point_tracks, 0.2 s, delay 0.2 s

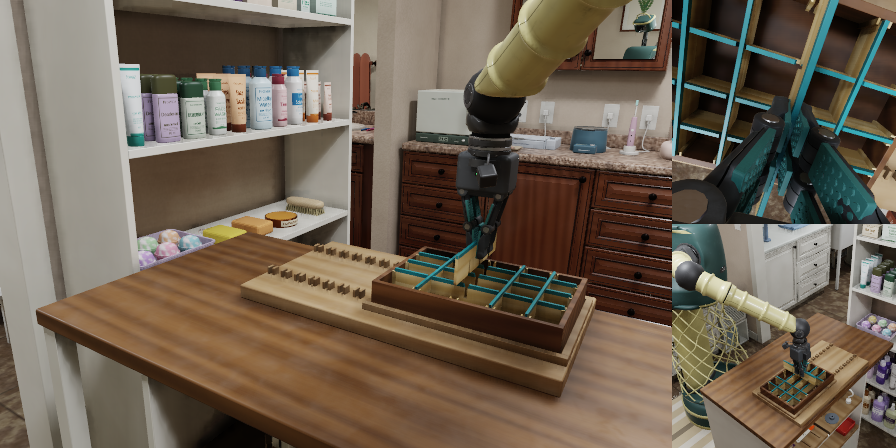R 230 32 839, -1 96 29, -84 -17 52, 3. Base. Camera 396, 1 -96 -28
0: (486.3, 169.1, 0.804)
1: (486.2, 244.5, 0.833)
2: (472.0, 241.8, 0.845)
base: (0.000, 0.000, 0.000)

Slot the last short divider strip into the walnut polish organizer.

0: (484.9, 171.5, 0.803)
1: (484.7, 246.4, 0.834)
2: (472.5, 244.0, 0.845)
